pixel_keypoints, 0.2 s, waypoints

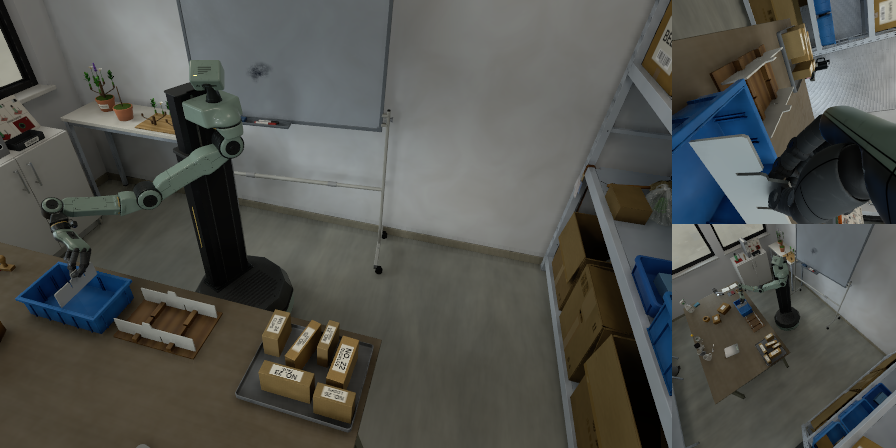R -991 184 1600, -13 99 1, 96 13 -25, 0, tips 19 48 149, 31 65 150, 9 67 150, -14 51 68. Base. Camera 1334, 2 -79 -62

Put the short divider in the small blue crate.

R245527504t502512496i499494498m499494497r500501500 B500500500
